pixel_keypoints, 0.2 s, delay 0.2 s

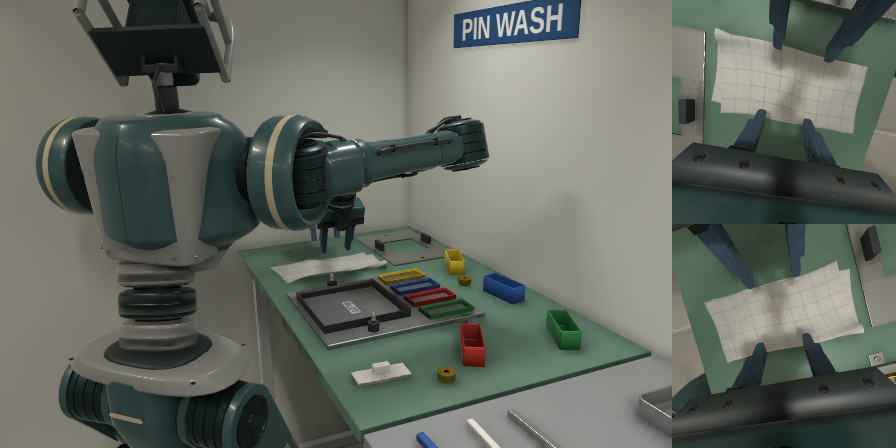R -1 52 1340, -8 80 59, 95 -11 28, 50. L -27 27 1432, 11 99 6, -95 12 -28, 50. Base. Camera 484, -4 -96 -27

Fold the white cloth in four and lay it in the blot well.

R502493510 L483467503 B500500500
